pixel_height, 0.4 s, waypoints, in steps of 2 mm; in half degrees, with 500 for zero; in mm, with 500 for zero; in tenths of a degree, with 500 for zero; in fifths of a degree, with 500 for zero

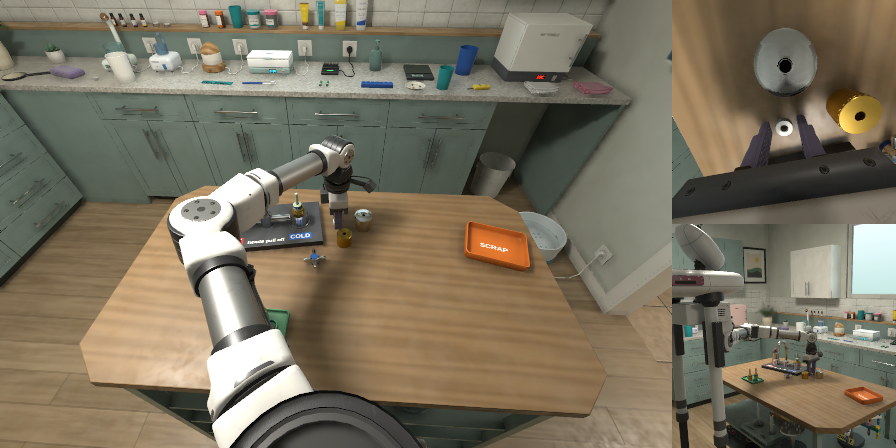R 4 597 600, 0 100 1, 7 1 -100, 36. Base. Head -4 46. Camera 1460, 0 72 70, 100 0 0

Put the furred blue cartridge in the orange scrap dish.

R336216437501499500500 B500500500
